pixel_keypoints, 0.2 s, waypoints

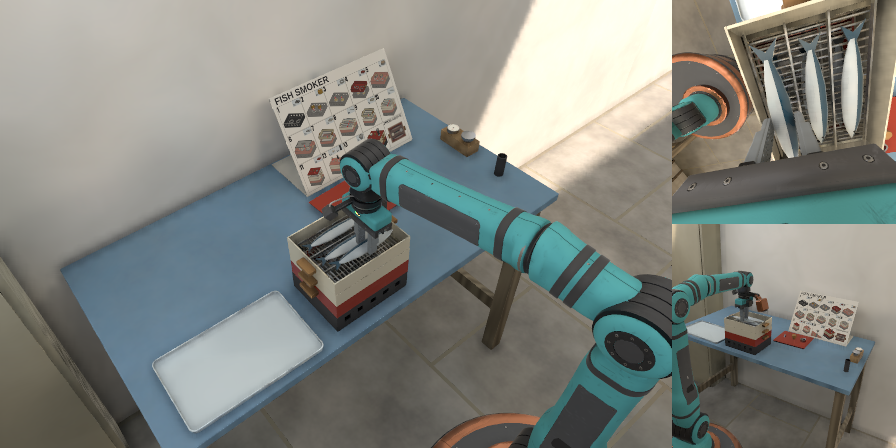R 68 42 1262, 3 70 71, -61 -55 57, 30. Base. Camera 1933, -3 -70 -72

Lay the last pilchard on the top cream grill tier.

R529484518535548518523532515 B500500500
